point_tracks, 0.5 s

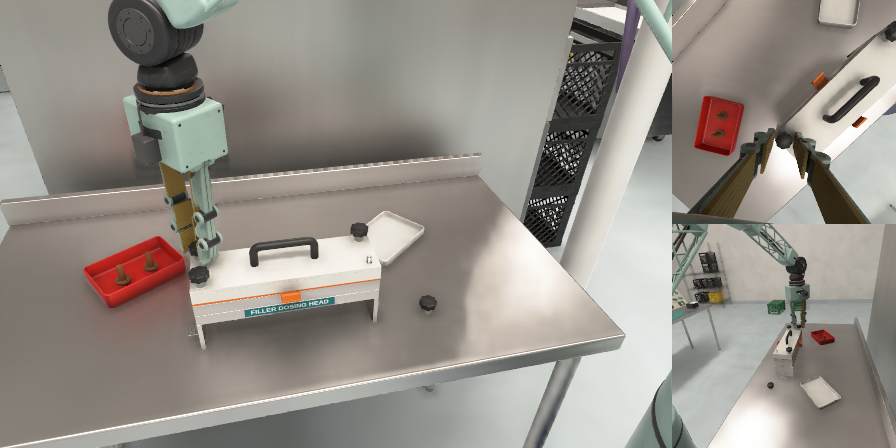R -224 30 811, -1 82 57, 77 38 -52, 38. Base. Camera 1505, 1 -82 -57
0: (184.8, 176.8, 0.743)
1: (185.7, 234.4, 0.826)
2: (207.9, 248.6, 0.796)
base: (0.000, 0.000, 0.000)

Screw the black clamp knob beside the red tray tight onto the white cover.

0: (185.1, 176.6, 0.743)
1: (178.4, 242.2, 0.809)
2: (214.8, 240.3, 0.814)
